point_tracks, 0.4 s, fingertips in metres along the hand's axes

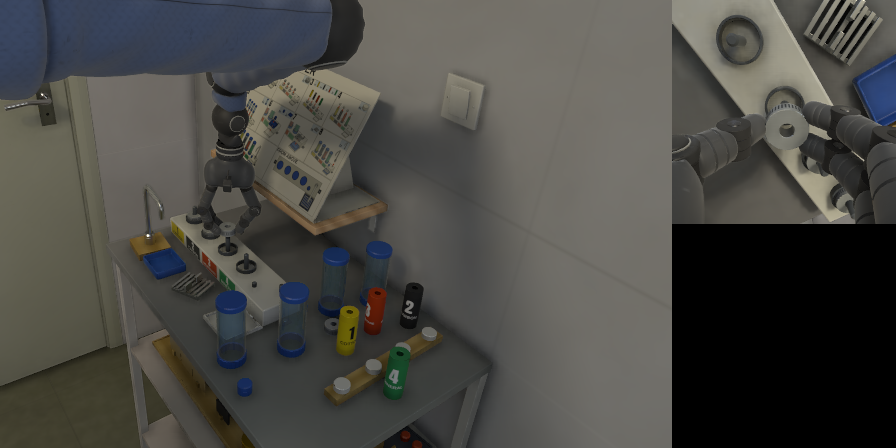R -251 2 1328, -11 85 51, -99 -7 -9, 28, tips 0 -26 176, 15 25 178, -15 24 178. Base. Camera 814, 8 -86 -51
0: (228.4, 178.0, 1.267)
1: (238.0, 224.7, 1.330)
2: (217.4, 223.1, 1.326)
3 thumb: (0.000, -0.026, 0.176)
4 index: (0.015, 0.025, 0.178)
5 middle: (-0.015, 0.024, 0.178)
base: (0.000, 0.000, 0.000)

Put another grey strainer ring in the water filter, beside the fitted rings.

0: (228.7, 189.1, 1.280)
1: (235.1, 234.6, 1.343)
2: (221.0, 233.6, 1.340)
3 thumb: (0.000, -0.015, 0.173)
4 index: (0.015, 0.014, 0.175)
5 middle: (-0.015, 0.016, 0.175)
